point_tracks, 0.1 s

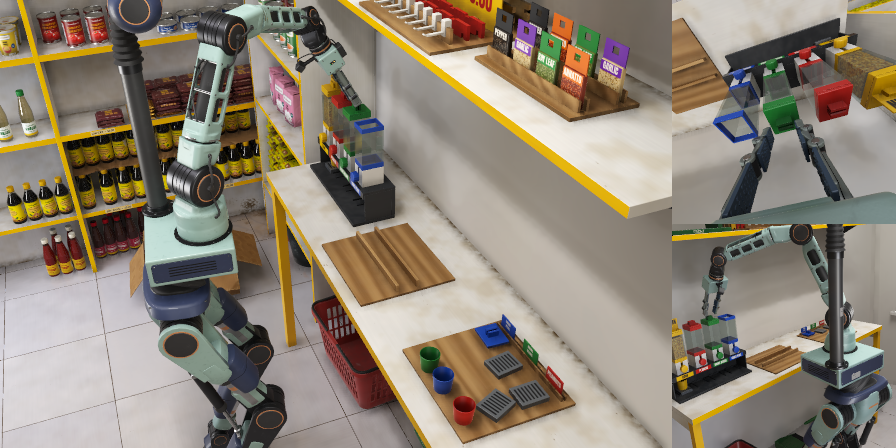R 48 -380 2122, 48 63 62, -33 -52 79, 39. Base. Camera 1226, -3 -83 -56
0: (331.6, 64.4, 2.048)
1: (354.6, 99.1, 2.099)
2: (347.6, 91.5, 2.145)
base: (0.000, 0.000, 0.000)

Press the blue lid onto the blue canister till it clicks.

0: (334.4, 66.1, 2.024)
1: (357.3, 101.7, 2.070)
2: (352.2, 94.3, 2.116)
